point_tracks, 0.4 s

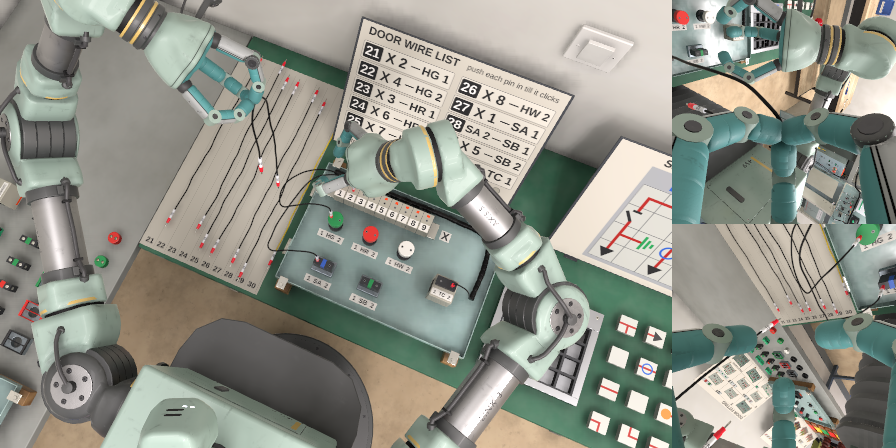R 3 -87 912, -51 1 86, 4 100 1, 47, tips 0 -29 135, 28 16 138, -28 16 137. L -105 -160 729, 74 47 47, 67 -50 -55, 0, tips 0 5 133, 6 -5 134, -9 -5 130. Base. Camera 1196, 0 -27 -96
0: (378.5, 163.1, 0.809)
1: (335.8, 150.3, 0.912)
2: (337.3, 190.7, 0.913)
3: (0.000, -0.029, 0.135)
4: (0.028, 0.016, 0.138)
5: (-0.028, 0.016, 0.137)
10: (175.1, 44.9, 0.673)
11: (259.8, 97.0, 0.724)
12: (250.9, 106.4, 0.735)
13: (0.000, 0.005, 0.133)
14: (0.006, -0.005, 0.134)
15: (-0.009, -0.005, 0.130)
base: (0.000, 0.000, 0.000)

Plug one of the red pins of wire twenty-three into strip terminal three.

0: (371.1, 162.4, 0.815)
1: (328.9, 149.6, 0.917)
2: (330.2, 188.6, 0.918)
3: (0.000, -0.030, 0.133)
4: (0.026, 0.015, 0.133)
5: (-0.026, 0.015, 0.133)
10: (194.3, 54.8, 0.652)
11: (282.3, 106.4, 0.696)
12: (273.1, 116.7, 0.708)
13: (0.000, 0.000, 0.130)
14: (0.000, 0.000, 0.129)
15: (-0.007, -0.004, 0.129)
